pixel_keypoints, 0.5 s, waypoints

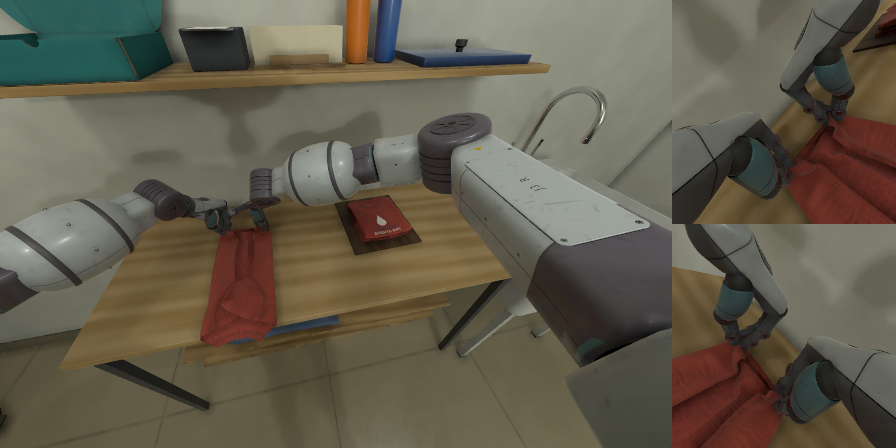R -270 0 812, 0 70 72, -56 -59 58, 0, tips 21 44 154, 33 62 155, 6 62 153. L -401 18 792, -4 70 71, -18 70 -69, 0, tips 23 -51 151, 32 -69 155, 6 -66 153. Base. Camera 593, 0 -73 -68

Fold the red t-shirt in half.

R414459449425498467423492465t504531487i495480491m500494497 L369467449382506467385499465t502479491i498519492m500506497 B500500500
